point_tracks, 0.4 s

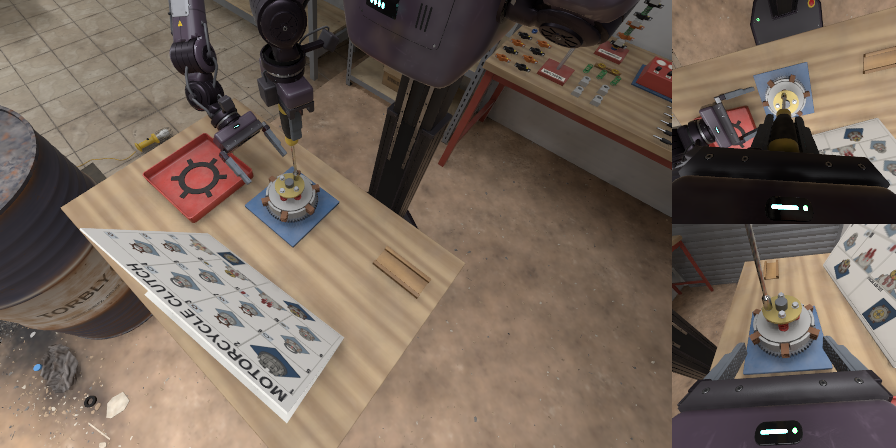R -178 -147 756, 61 75 24, -65 65 -38, 110. L -88 -191 595, -4 47 88, 51 77 -38, 29. Base. Camera 1539, 4 -47 -88
0: (230.4, 124.4, 0.727)
1: (282.4, 149.6, 0.780)
2: (244.0, 179.7, 0.731)
10: (284.1, 70.6, 0.489)
11: (296.3, 134.4, 0.586)
12: (285.0, 118.2, 0.605)
base: (0.000, 0.000, 0.000)

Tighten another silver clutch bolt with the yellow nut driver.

0: (230.4, 124.4, 0.727)
1: (282.4, 149.6, 0.781)
2: (244.0, 179.7, 0.731)
10: (284.6, 70.8, 0.489)
11: (288.6, 130.2, 0.590)
12: (292.6, 123.2, 0.599)
